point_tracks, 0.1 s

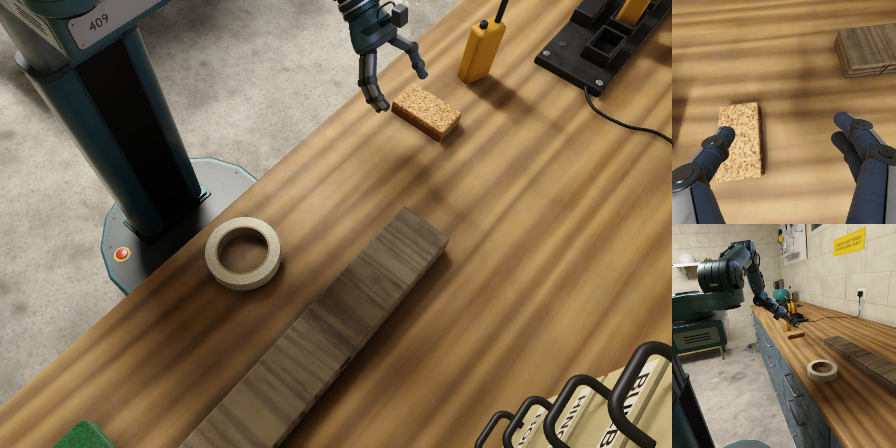R 103 -217 801, 49 79 37, -71 61 -34, 82, tips 0 -49 122, 10 48 124, -10 48 124. Camera 1595, 2 -47 -88
0: (364.2, 15.5, 0.757)
1: (421.1, 70.1, 0.819)
2: (377.9, 103.3, 0.784)
3: (0.000, -0.049, 0.122)
4: (0.010, 0.048, 0.124)
5: (-0.010, 0.048, 0.124)

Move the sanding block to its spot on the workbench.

0: (381.1, 15.6, 0.789)
1: (434.6, 65.8, 0.854)
2: (396.7, 99.5, 0.817)
